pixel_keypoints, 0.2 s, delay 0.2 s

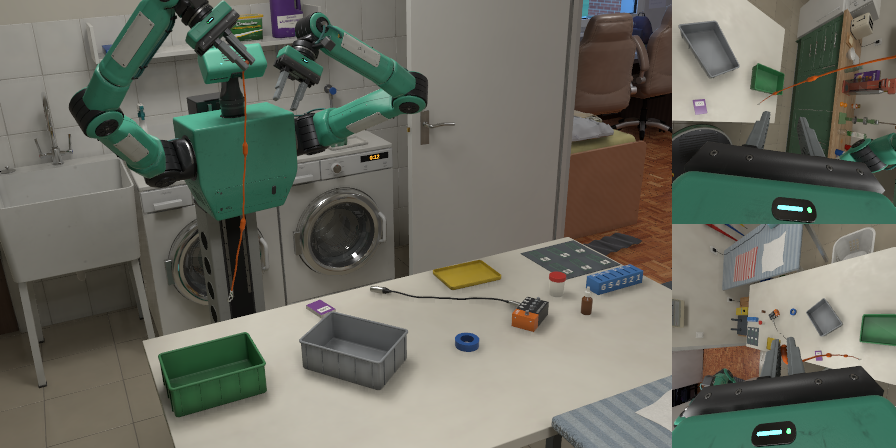R -190 -342 1458, 71 69 16, -63 72 -29, 10. L -121 -300 1678, -30 91 -28, -79 -41 -46, 40. Camera 953, -5 -92 -38

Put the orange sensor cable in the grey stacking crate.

R408197487453251471447260473 L487279524471338526492349527
